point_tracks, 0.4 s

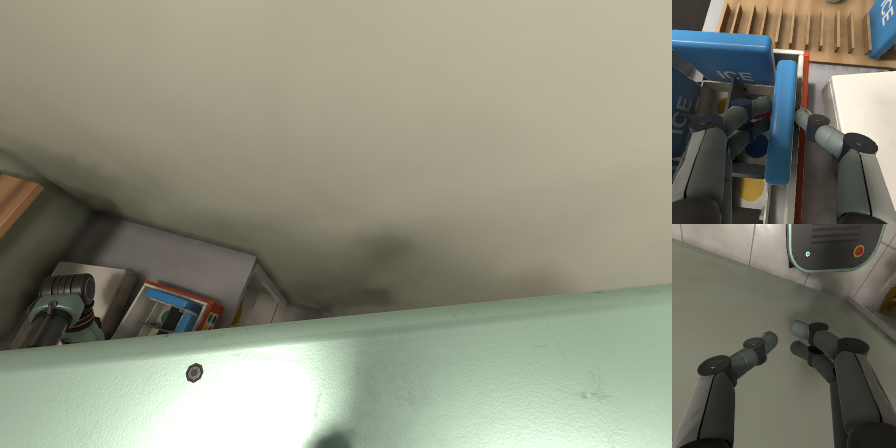R 224 286 787, -2 31 95, -99 9 -5, 12, tips 0 -15 146, 12 14 147, -12 14 147. L -589 356 693, -12 92 37, -97 -19 15, 22, tips 0 19 144, 12 -20 146, -12 -20 146. Base. Camera 1686, 0 -44 -90
0: (431.6, 329.4, 0.673)
1: (422.5, 326.8, 0.788)
2: (411.1, 328.0, 0.786)
3: (0.000, -0.015, 0.146)
4: (0.012, 0.014, 0.147)
5: (-0.012, 0.014, 0.147)
10: (79.7, 332.1, 0.648)
11: (82.9, 368.6, 0.696)
12: (97.6, 373.1, 0.690)
13: (0.000, 0.019, 0.144)
14: (0.012, -0.020, 0.146)
15: (-0.012, -0.020, 0.146)
base: (0.000, 0.000, 0.000)

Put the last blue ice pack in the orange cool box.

0: (431.6, 329.6, 0.673)
1: (422.5, 326.9, 0.788)
2: (411.1, 328.2, 0.786)
10: (58.9, 328.0, 0.595)
11: (57.5, 365.4, 0.644)
12: (78.5, 373.9, 0.636)
13: (0.000, 0.027, 0.146)
14: (0.012, -0.027, 0.146)
15: (-0.012, -0.027, 0.146)
